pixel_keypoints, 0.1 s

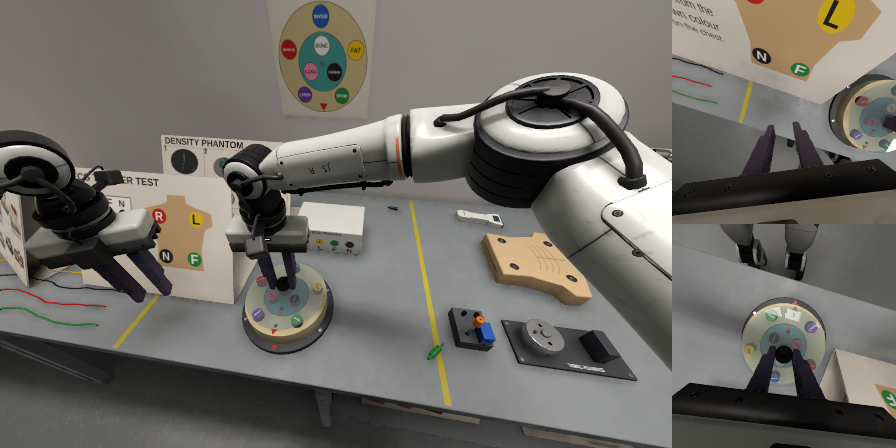R -114 123 479, 0 76 66, -100 -1 1, 31. L -348 126 424, 0 75 66, 95 -21 24, 33. Base. Head 0 41. Camera 512, 0 -75 -66

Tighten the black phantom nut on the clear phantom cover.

R436525500455590485438577515 L275533501 B500500500 E499501
